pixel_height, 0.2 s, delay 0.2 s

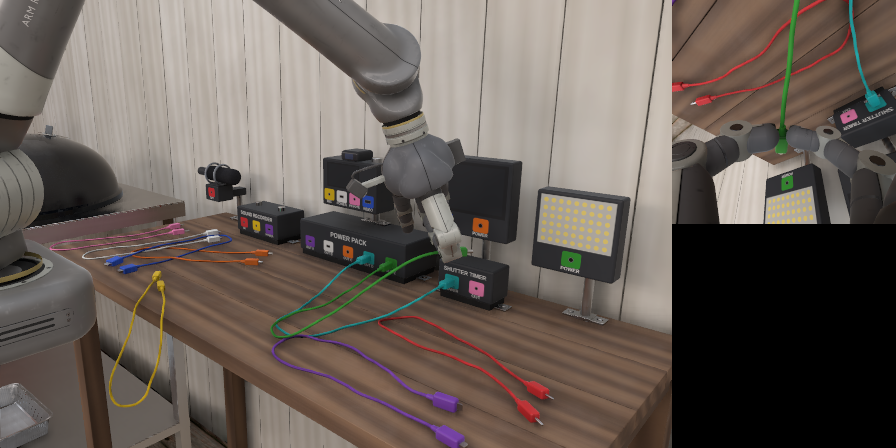R 159 246 774, 34 94 5, -6 -3 100, 6, tips 0 -17 157, 30 126 155, 0 12 160, -30 126 155. Base. Camera 392, 0 25 97, 100 0 0

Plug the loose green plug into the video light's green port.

R504262140500445499494t500511494i500500500m500481488r500500499 B500500500
